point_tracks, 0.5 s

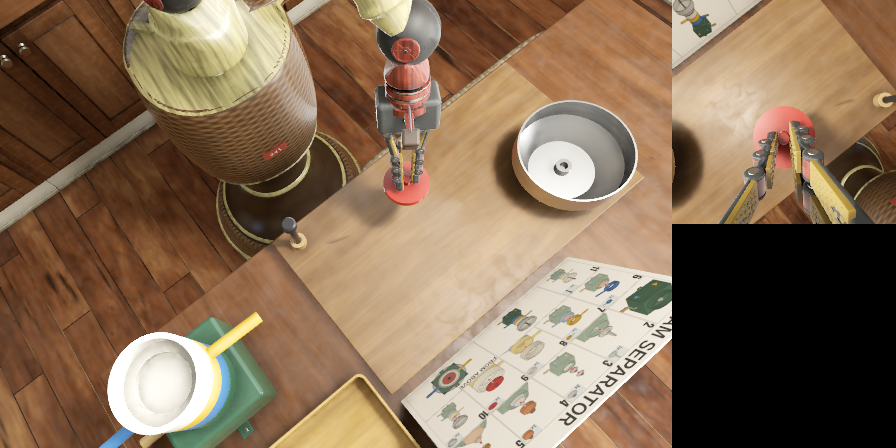R 123 -88 837, 11 56 82, -99 8 9, 14. Camera 939, -11 -34 -94
0: (406.2, 121.6, 0.739)
1: (415.7, 171.6, 0.836)
2: (396.0, 173.3, 0.839)

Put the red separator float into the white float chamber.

0: (346.0, 155.7, 0.650)
1: (356.4, 209.3, 0.747)
2: (338.9, 206.6, 0.751)
